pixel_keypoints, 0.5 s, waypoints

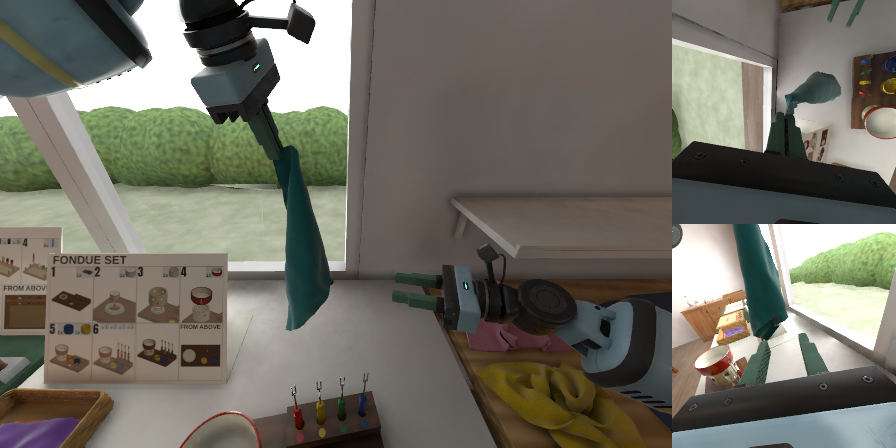R 122 120 427, -93 -5 36, 34 -46 82, 40. L -95 -115 344, 18 60 78, -17 80 -58, 2. Base. Head 0 29. Camera 576, 0 -88 -48

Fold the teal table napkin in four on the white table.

R635608500 L389254545434393518441383506 B500500500 E501500
